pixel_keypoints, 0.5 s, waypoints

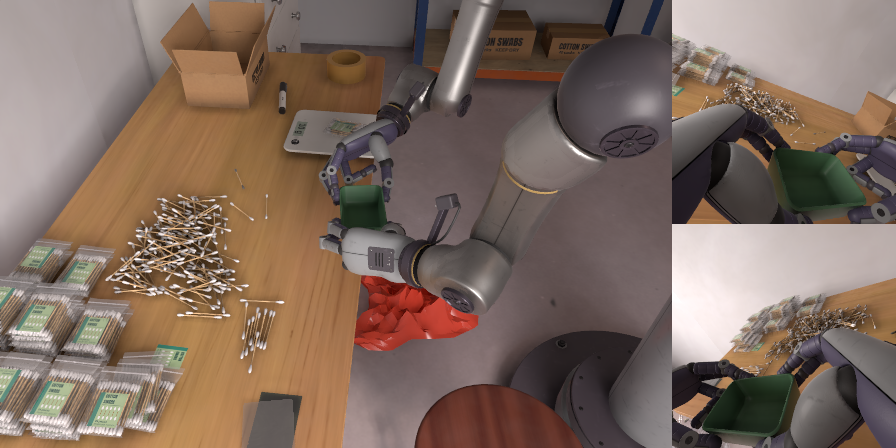R 43 -52 933, 2 95 -30, -100 2 0, 67, tips 16 10 137, 26 94 138, 6 92 138, -11 28 71. L 45 7 874, -2 -23 97, 100 -4 2, 70, tips 16 -8 137, 27 -96 138, 6 -93 138, -11 -30 88. Camera 695, -1 -73 -68

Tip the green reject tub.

R521361500544453500503455500t502523498i499490500m500490499r500500500 L533534500549503500505506500t502472496i499516499m500517497r500503490
